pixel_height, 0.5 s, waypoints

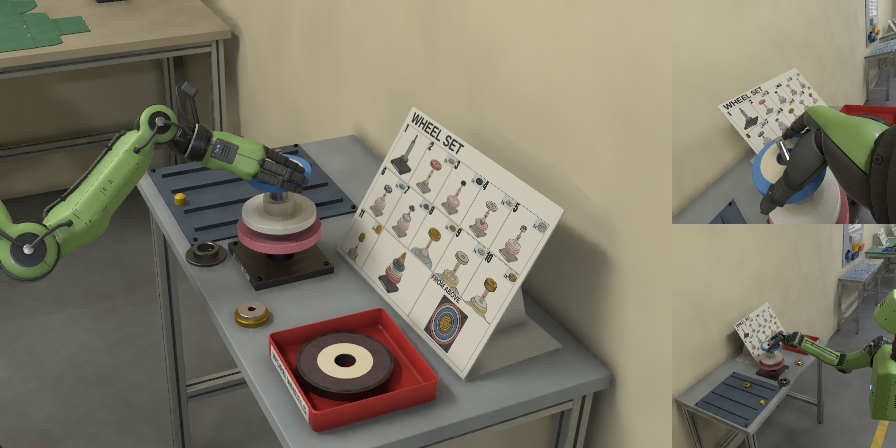R -89 742 1468, 57 59 57, 75 -10 -65, 96, tips 15 -12 123, 20 91 128, 4 111 124, -13 109 121. Base. Camera 930, 1 50 86, 100 -2 0

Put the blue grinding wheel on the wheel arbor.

R277174169500500500487t498524504i500500500m501484502r502488503 B500500500
